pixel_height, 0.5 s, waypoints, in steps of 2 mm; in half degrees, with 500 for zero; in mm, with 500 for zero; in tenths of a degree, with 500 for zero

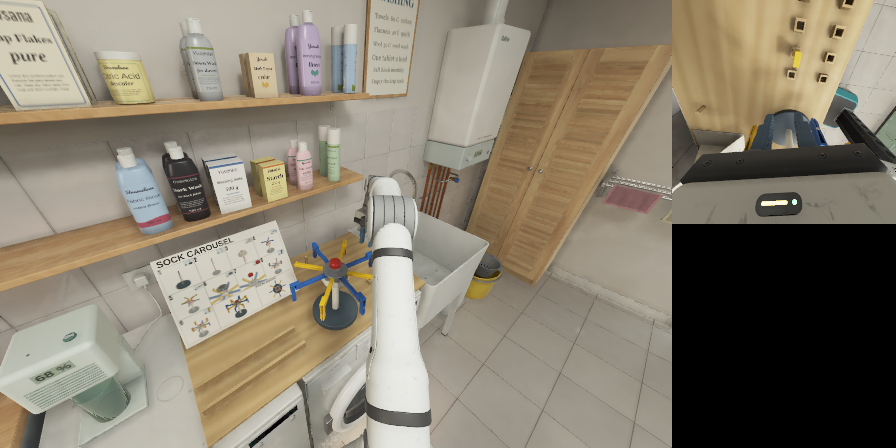R 117 548 757, -9 99 -11, 78 0 -63, 28. Base. Camera 1658, 0 52 85, 100 0 0

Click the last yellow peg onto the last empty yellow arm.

R377258503495526505500 B500500500
